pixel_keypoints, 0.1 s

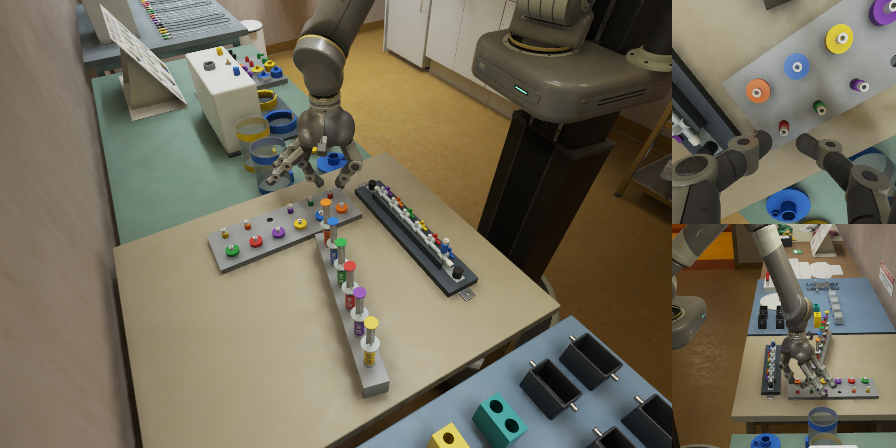R -15 -100 859, 3 71 70, -99 -6 11, 24, tips 0 -24 176, 30 125 157, 0 23 178, -30 125 157. Base. Camera 599, -4 -71 -70

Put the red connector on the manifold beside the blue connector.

R490366504500436504484435503t500500500i500501500m500500500r500499500 B500500500
